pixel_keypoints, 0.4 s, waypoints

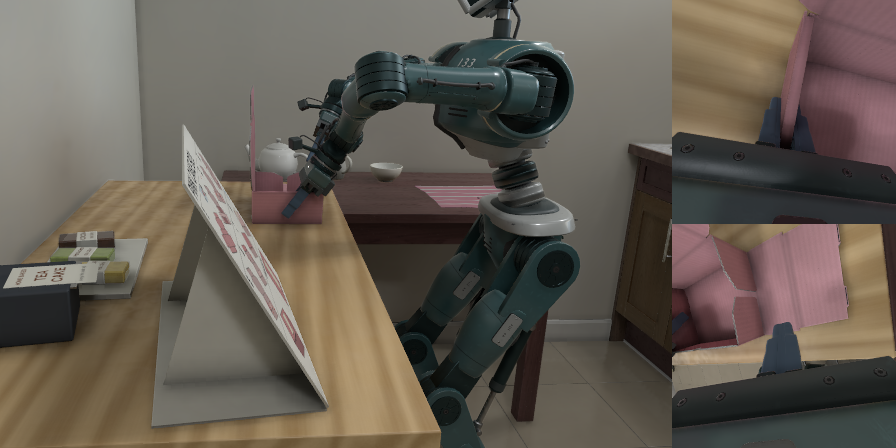R -67 -176 1718, -40 91 -15, -12 11 99, 0. L -107 -30 1420, -62 77 16, -11 -29 95, 9. Base. Camera 405, 3 -96 -28

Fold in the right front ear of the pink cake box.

R494364563472408552471413556 L484419501451479498452483504 B500500500
